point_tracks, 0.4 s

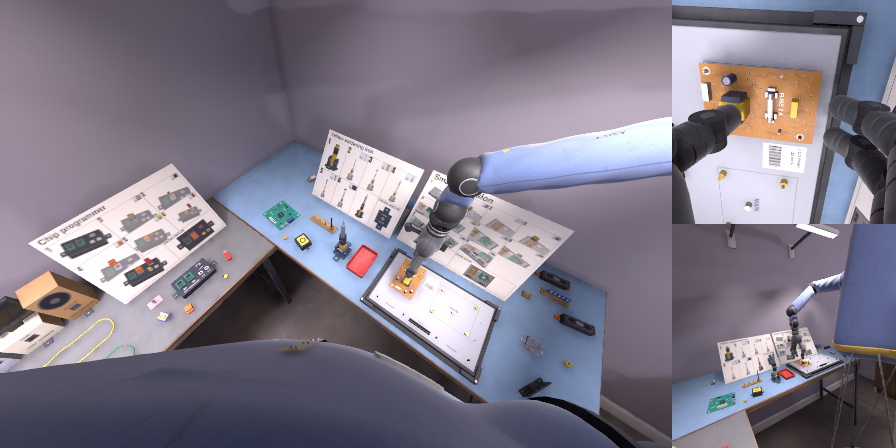R 273 136 771, -7 66 75, 60 -57 56, 73, tips 0 -49 176, 15 47 178, -15 47 178. Base. Head 14 54. Camera 1574, 0 -58 -81
0: (427.7, 241.6, 0.681)
1: (408.8, 271.9, 0.744)
2: (419.8, 253.8, 0.797)
3: (0.000, -0.049, 0.176)
4: (0.015, 0.047, 0.178)
5: (-0.015, 0.047, 0.178)
base: (0.000, 0.000, 0.000)
head: (0.243, 0.947)

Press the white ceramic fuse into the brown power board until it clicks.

0: (428.8, 239.8, 0.680)
1: (410.5, 269.0, 0.750)
2: (422.0, 250.2, 0.798)
4: (0.015, 0.048, 0.178)
5: (-0.015, 0.048, 0.178)
